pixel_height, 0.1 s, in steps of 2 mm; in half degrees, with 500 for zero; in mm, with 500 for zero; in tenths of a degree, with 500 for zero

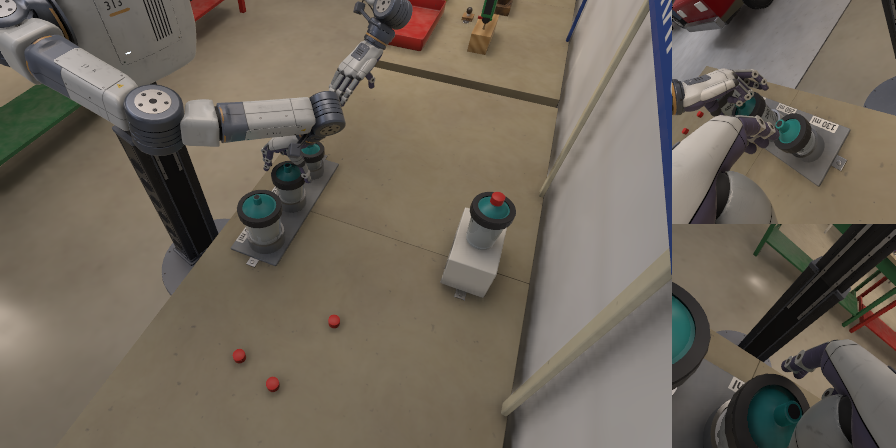R -124 715 739, 0 100 0, -89 0 45, 96, tips 15 -11 123, 23 103 125, 6 105 125, -10 40 66, -21 39 60. L 37 637 946, 0 100 0, 80 0 60, 96, tips 15 20 118, 21 -114 120, 4 -115 121, -12 -115 117, -28 -112 97. Base. Camera 1731, 0 78 63, 100 1 0

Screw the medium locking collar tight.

R286170508500500500489t500509501i500497500m500495500r500501500l500500500 L351094547500500500499t500500500i500500500m500500500r500500500l500500501 B500500500
